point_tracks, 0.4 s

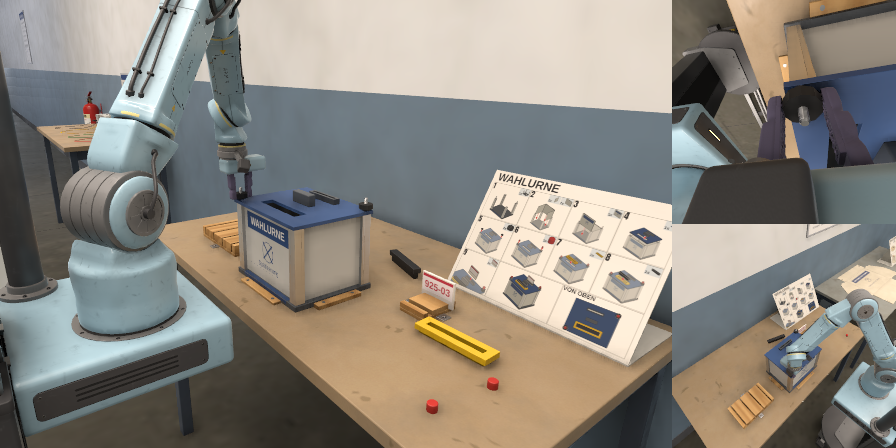R -242 -72 1160, 0 95 31, 78 -19 59, 30. Camera 1297, 1 -95 -31
0: (231.0, 142.8, 1.123)
1: (224.7, 194.5, 1.145)
2: (243.5, 191.3, 1.175)

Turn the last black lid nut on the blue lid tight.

0: (231.5, 141.5, 1.136)
1: (230.9, 190.8, 1.175)
2: (238.4, 191.4, 1.170)
